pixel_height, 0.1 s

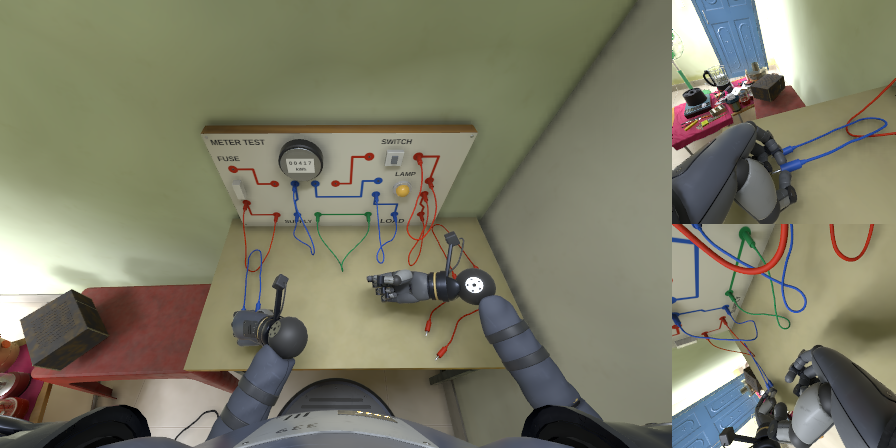R 75 539 261, -99 -12 -6, -14 89 43, 17, tips 17 25 106, 17 69 108, 6 43 74, -10 40 66, -21 39 59. L -207 659 223, -6 88 48, 100 4 6, 1, tips 18 -34 106, 19 -57 108, 7 -44 65, -10 -40 58, -21 -40 53. Base. Head 0 52. Camera 694, 0 78 62, 100 0 0

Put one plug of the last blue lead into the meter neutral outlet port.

R367278156500500500501t500499500i500500500m500500500r500500500l500500500 L260308052501517505499t500499499i501505498m500499500r499498500l500499500 B500500500 E500500
